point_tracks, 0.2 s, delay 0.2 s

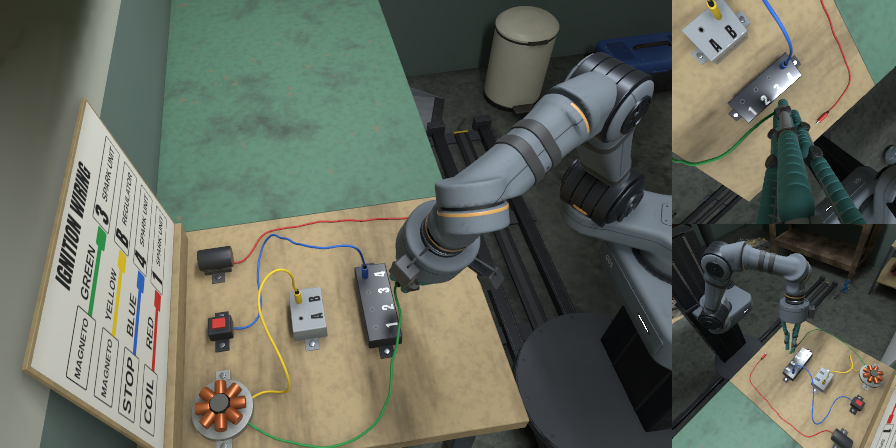R 110 86 918, -15 37 92, -21 -92 34, 14. Base. Camera 870, -5 -63 -78
0: (425.3, 252.7, 0.808)
1: (406.2, 287.1, 0.912)
2: (400.8, 266.9, 0.924)
base: (0.000, 0.000, 0.000)

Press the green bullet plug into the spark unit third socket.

0: (415.4, 237.8, 0.828)
1: (389.4, 281.0, 0.921)
2: (388.5, 265.8, 0.935)
